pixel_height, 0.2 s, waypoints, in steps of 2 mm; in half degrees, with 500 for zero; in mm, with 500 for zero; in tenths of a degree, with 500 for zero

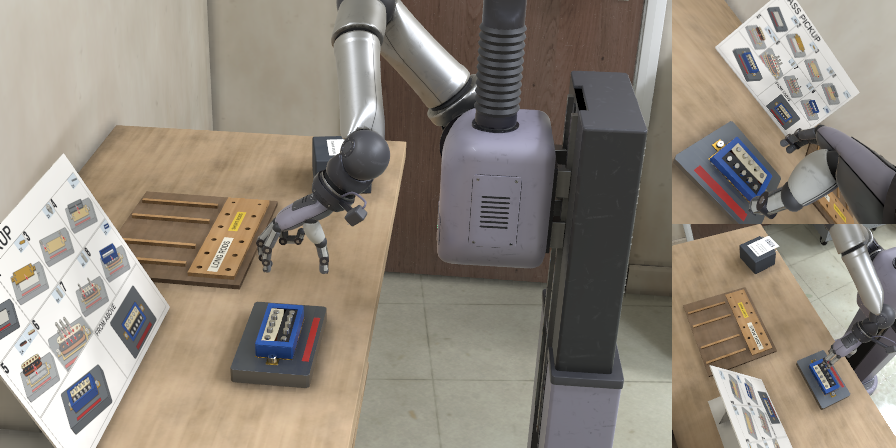R -54 809 1424, 0 100 0, -99 0 12, 70, tips 13 -2 105, 20 80 105, 5 81 105, -9 34 55. Base. Camera 1809, 0 46 89, 100 -1 0

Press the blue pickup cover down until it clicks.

R308252511500501499501t500500500i500500500m500500500r500500501 B500500500
